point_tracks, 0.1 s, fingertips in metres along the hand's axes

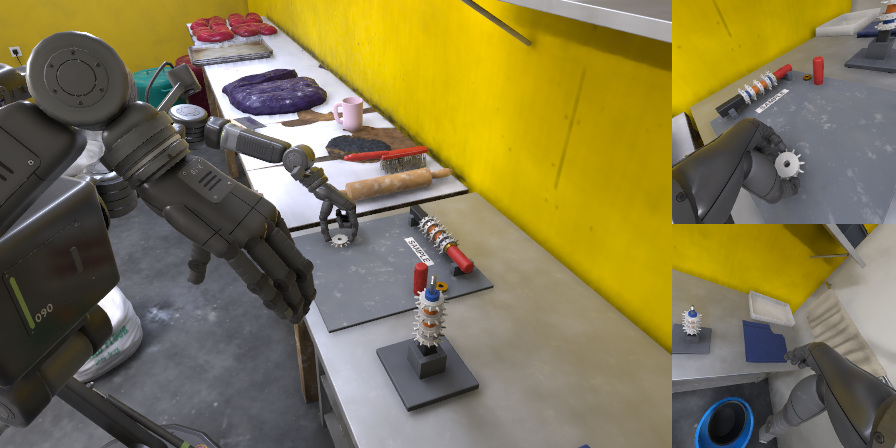R -85 59 471, 4 83 56, 95 14 -27, 96, tips 15 -12 123, 21 106 124, 4 106 125, -13 107 122, -28 104 102. L 10 33 1221, 1 98 20, -99 -2 14, 28, tips 15 -17 124, 15 -77 125, 6 -44 75, -10 -41 66, -21 -39 59. Base. Camera 731, -4 -83 -55
0: (228.2, 174.2, 0.405)
1: (196.1, 272.9, 0.487)
2: (303.1, 293.2, 0.456)
3 thumb: (0.015, -0.012, 0.123)
4 index: (0.021, 0.106, 0.124)
5 middle: (0.004, 0.106, 0.125)
6 ring: (-0.013, 0.107, 0.122)
7 little: (-0.028, 0.104, 0.102)
10: (338.6, 188.9, 1.197)
11: (329.5, 235.6, 1.224)
12: (348.2, 236.1, 1.217)
13 thumb: (0.015, -0.017, 0.124)
14 index: (0.015, -0.077, 0.125)
15 middle: (0.006, -0.044, 0.075)
16 ring: (-0.010, -0.041, 0.066)
17 little: (-0.021, -0.039, 0.059)
base: (0.000, 0.000, 0.000)

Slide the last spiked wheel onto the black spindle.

0: (228.5, 174.2, 0.405)
1: (196.3, 272.8, 0.487)
2: (303.3, 293.1, 0.456)
10: (338.6, 189.1, 1.197)
11: (330.5, 235.8, 1.224)
12: (347.2, 236.3, 1.218)
13 thumb: (0.015, -0.022, 0.124)
14 index: (0.015, -0.072, 0.125)
